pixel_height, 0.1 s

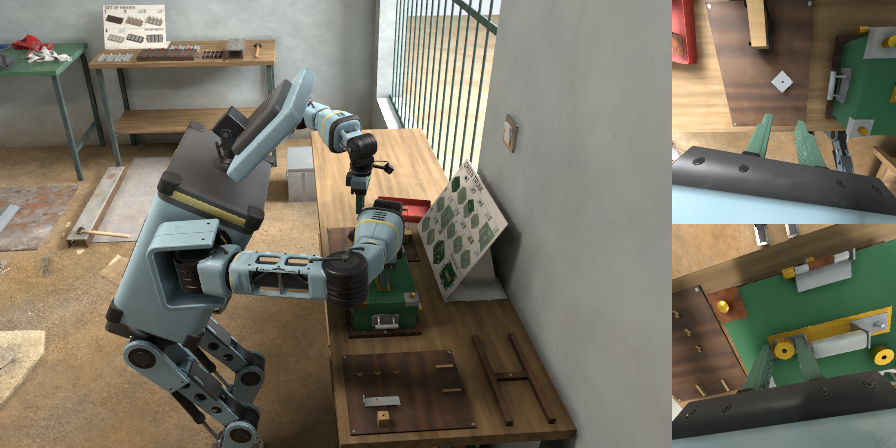R 128 960 1274, -1 100 0, -4 0 100, 32. L 77 917 1596, 0 100 1, -17 1 -98, 32. Base. Camera 1089, 0 52 85, 100 0 0

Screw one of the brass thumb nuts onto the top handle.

R382279129500445500500 L359206172 B500500500
